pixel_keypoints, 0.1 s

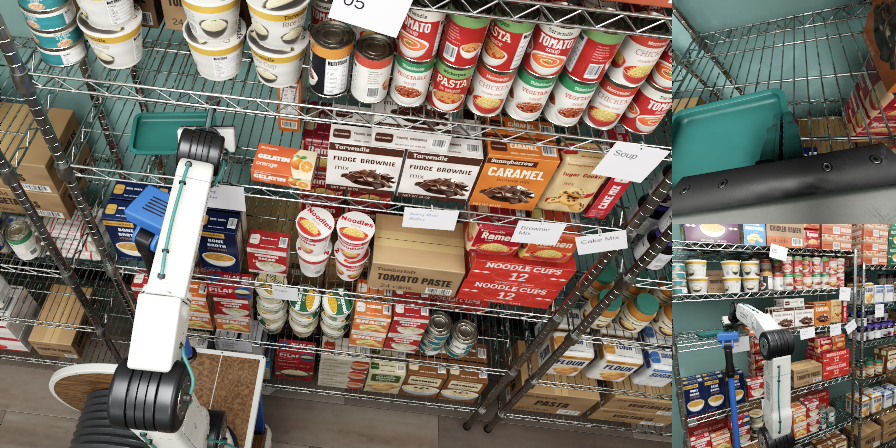R -273 -207 1290, -10 -33 94, 99 -2 10, 2. Camera 2378, 7 -58 -81

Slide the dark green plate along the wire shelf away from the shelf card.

R383382499383365499390365499
